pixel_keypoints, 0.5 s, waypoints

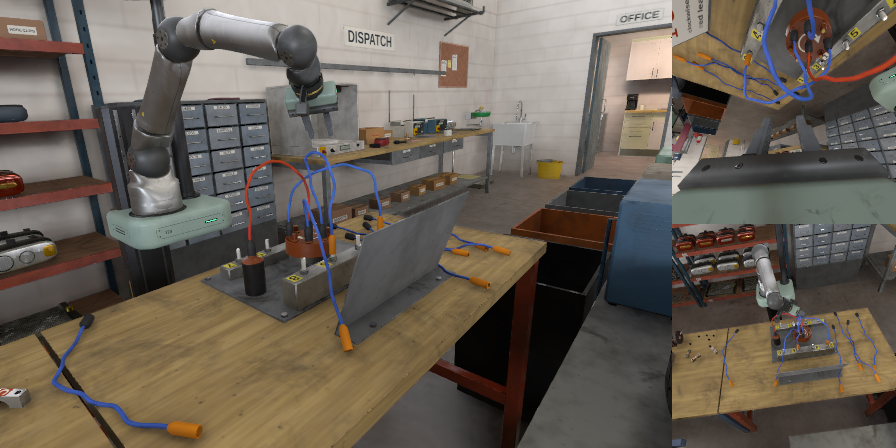R -37 -224 944, 17 54 83, -99 11 13, 35. Base. Camera 444, -5 -96 -29

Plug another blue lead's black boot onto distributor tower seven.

R392336444419396453396399448
